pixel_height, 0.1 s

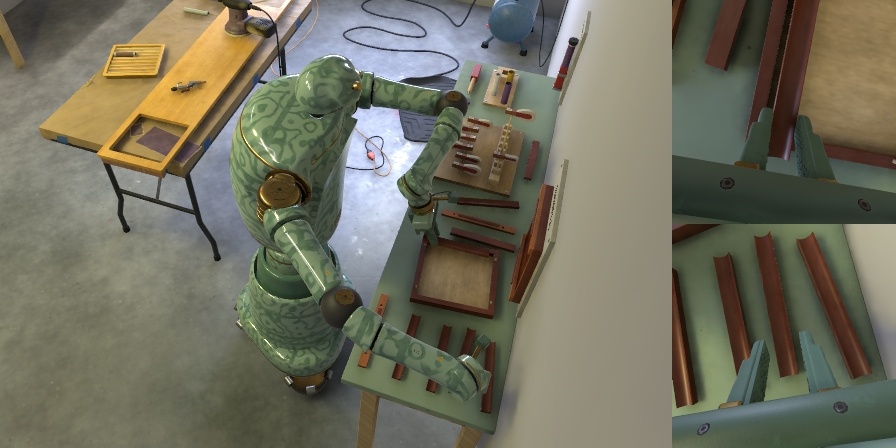R 306 1290 630, 20 85 48, 93 -1 -37, 31. L 284 1294 1046, 36 93 -10, -25 0 -97, 23. Camera 1361, 0 76 65, 100 0 0

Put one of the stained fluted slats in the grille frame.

R460373056495500502500 L438239051501500500490
